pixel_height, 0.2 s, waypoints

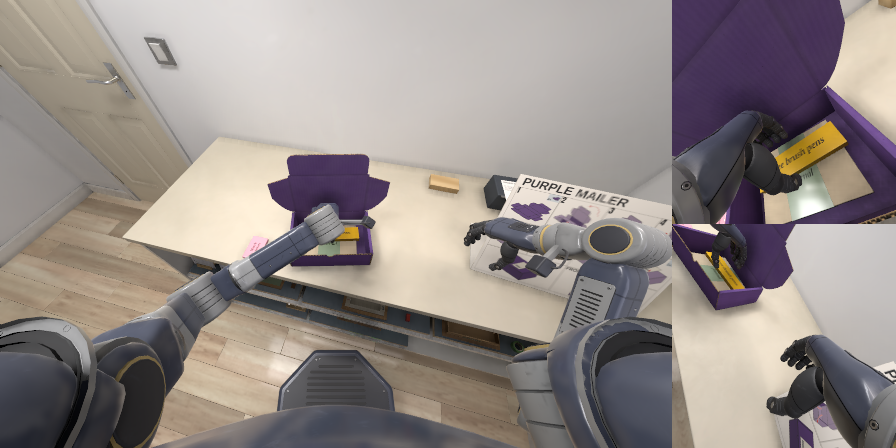R 357 487 265, 0 100 0, -42 0 91, 60, tips 15 10 125, 21 85 126, 4 84 125, -12 85 122, -27 87 110. L -13 582 405, 0 100 7, 3 7 -100, 60, tips 15 -8 124, 21 -83 125, 5 -84 125, -12 -82 122, -27 -84 109. Base. Head 0 54. Camera 651, 0 81 59, 100 0 0

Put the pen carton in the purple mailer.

R481252164500500501501t500500500m500500500r500501500l500500500 L329222105500500500521t500513500i500485500m499485500r500485500l500488497 B500500500 E500499
